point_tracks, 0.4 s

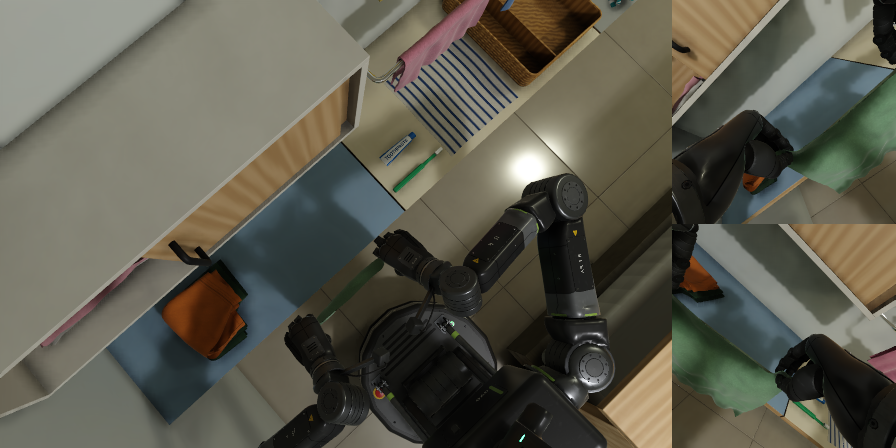R 111 71 975, -13 3 99, -76 -64 -8, 0, tips 16 43 122, 21 56 125, 4 56 124, -13 52 122, -28 54 109. L -53 218 957, -10 -1 100, 56 83 6, 0, tips 15 -40 123, 20 -51 126, 3 -45 124, -13 -47 121, -28 -49 109. Base. Camera 1179, 0 -12 -99
0: (399.7, 257.9, 0.856)
1: (388.4, 257.9, 0.976)
2: (381.6, 252.2, 0.975)
3: (0.016, 0.043, 0.122)
4: (0.021, 0.056, 0.125)
5: (0.004, 0.056, 0.124)
6: (-0.013, 0.052, 0.122)
7: (-0.028, 0.054, 0.109)
10: (313.6, 337.7, 0.837)
11: (313.4, 326.8, 0.957)
12: (308.2, 319.3, 0.956)
13: (0.015, -0.040, 0.123)
14: (0.020, -0.051, 0.126)
15: (0.003, -0.045, 0.124)
16: (-0.013, -0.047, 0.121)
17: (-0.028, -0.049, 0.109)
base: (0.000, 0.000, 0.000)

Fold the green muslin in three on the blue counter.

0: (382.7, 243.2, 0.887)
1: (374.7, 245.3, 1.007)
2: (368.0, 239.6, 1.006)
3: (0.016, 0.053, 0.119)
4: (0.021, 0.049, 0.123)
5: (0.004, 0.055, 0.123)
10: (299.4, 319.0, 0.869)
11: (301.6, 311.5, 0.989)
12: (296.5, 304.1, 0.988)
13: (0.019, -0.067, 0.110)
14: (0.019, -0.032, 0.117)
15: (0.005, -0.039, 0.120)
